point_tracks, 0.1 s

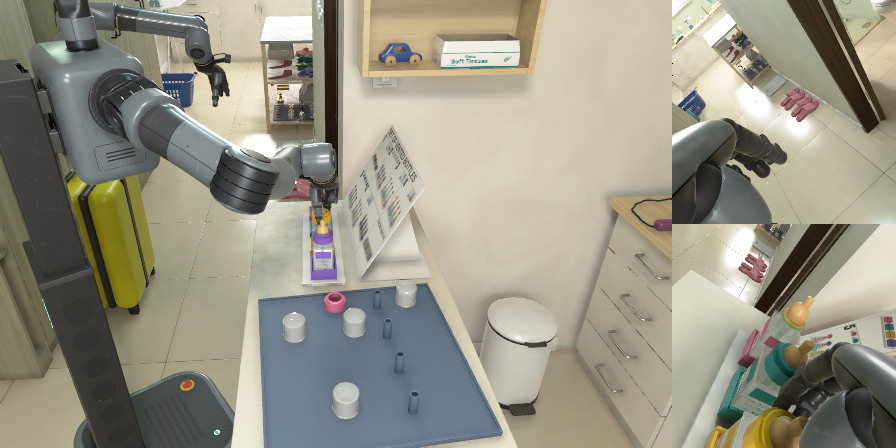R -38 -29 1334, -1 87 50, 16 -49 86, 42, tips 16 17 123, 26 76 125, 6 75 124, -13 42 57. L -394 -427 1728, 0 86 51, -6 51 -86, 96, tips 17 13 122, 29 -106 123, 6 -107 125, -18 -107 121. Camera 1627, 0 -86 -51
0: (319.9, 169.7, 1.275)
1: (318.0, 217.7, 1.308)
2: (322.5, 206.6, 1.361)
3: (0.016, 0.017, 0.123)
4: (0.026, 0.076, 0.125)
5: (0.006, 0.075, 0.124)
6: (-0.013, 0.042, 0.057)
10: (214.3, 60.4, 1.667)
11: (214.1, 101.9, 1.679)
12: (223.0, 91.8, 1.778)
13: (0.017, 0.013, 0.122)
14: (0.029, -0.106, 0.123)
15: (0.006, -0.107, 0.125)
16: (-0.018, -0.107, 0.121)

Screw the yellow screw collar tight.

0: (319.3, 170.4, 1.276)
1: (315.0, 216.2, 1.319)
2: (324.5, 208.8, 1.354)
3: (0.019, 0.039, 0.118)
4: (0.025, 0.065, 0.123)
5: (0.006, 0.064, 0.121)
6: (-0.013, 0.041, 0.057)
10: (214.3, 60.5, 1.667)
11: (214.1, 102.0, 1.679)
12: (223.0, 91.8, 1.778)
